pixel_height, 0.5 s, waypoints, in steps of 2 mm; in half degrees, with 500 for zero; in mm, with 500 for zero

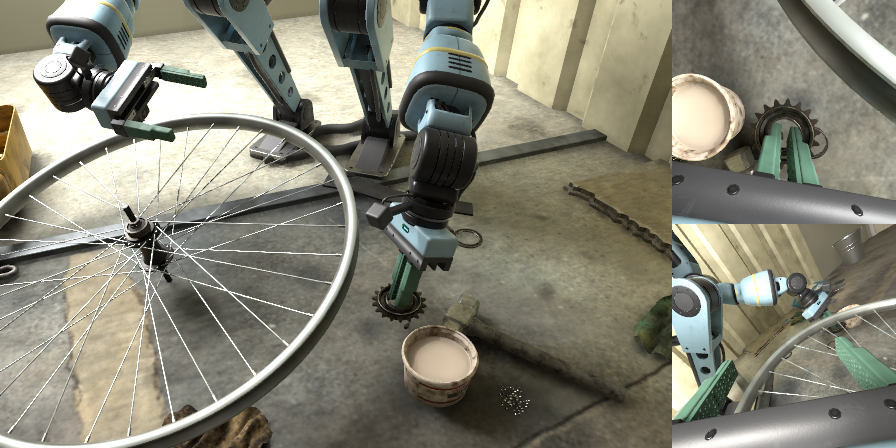R -237 362 788, 96 7 -26, -27 32 -91, 110. L 92 552 568, -21 95 -21, -36 13 92, 9. Camera 619, 0 60 80, 100 0 0

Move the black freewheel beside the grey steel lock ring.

R182105128 L468256046499445500504
